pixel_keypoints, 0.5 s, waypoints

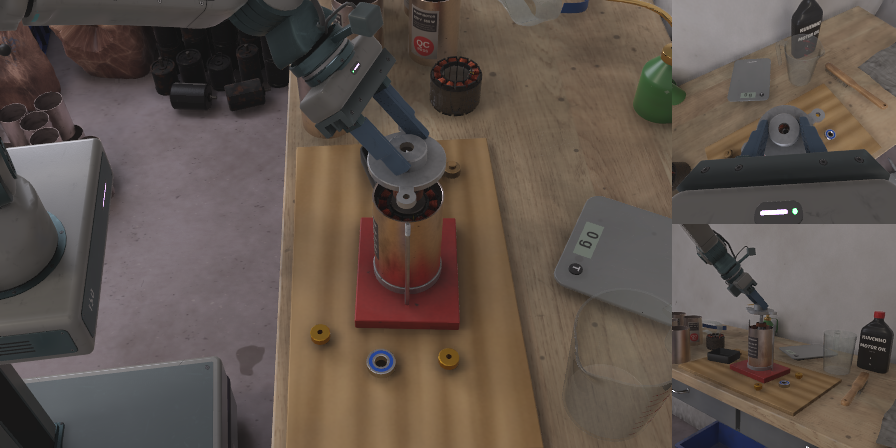R 78 -85 881, 67 67 31, -44 70 -56, 44. Camera 868, -6 -64 -76

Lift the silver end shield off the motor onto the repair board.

R446200556526293549507337558
